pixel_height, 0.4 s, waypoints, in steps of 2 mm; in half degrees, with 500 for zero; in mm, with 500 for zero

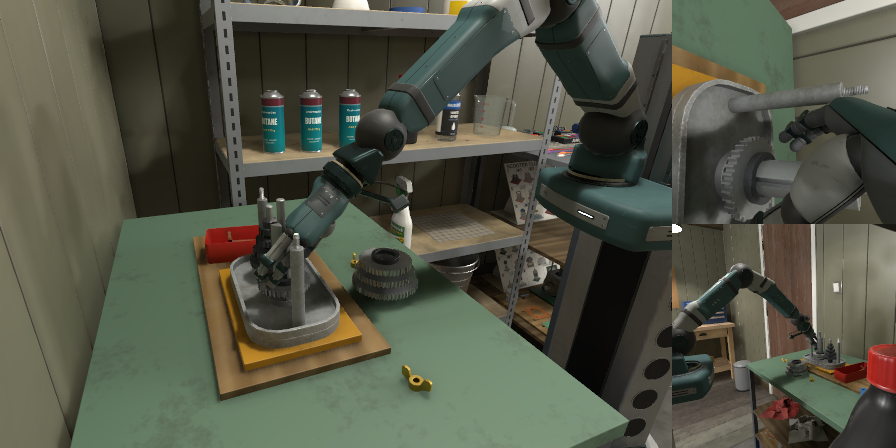R -70 292 544, -44 86 26, -49 1 -87, 84, tips 16 -2 124, 24 96 125, 7 98 125. Camera 1176, 0 38 92, 100 -1 0

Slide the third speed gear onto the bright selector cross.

R292178508500500498501t500499500i500500500m500499500
